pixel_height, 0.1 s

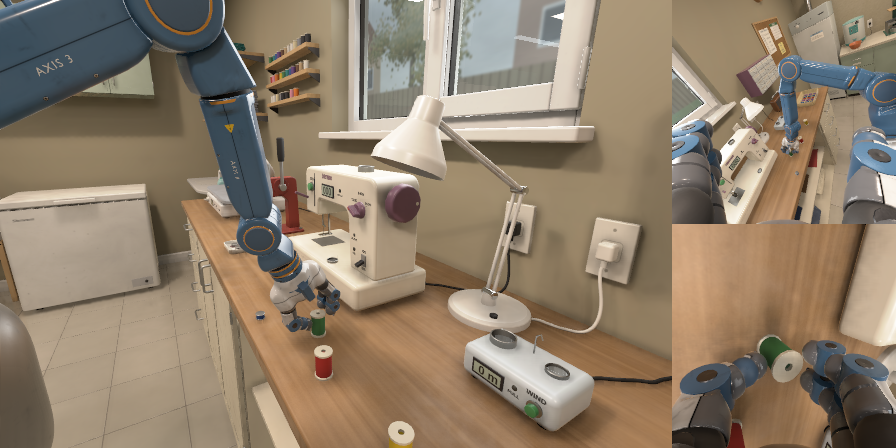R -45 336 582, 36 88 30, 73 -47 49, 29, tips 0 -26 116, 15 25 118, -15 26 118. L -547 -195 694, 84 16 -52, -54 38 -75, 115, tips 0 72 116, 15 -71 117, -15 -71 117. Camera 388, 0 26 97, 100 1 0

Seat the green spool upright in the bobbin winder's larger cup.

R314316040500500500489t500506500i500494500m500494500 L043029583
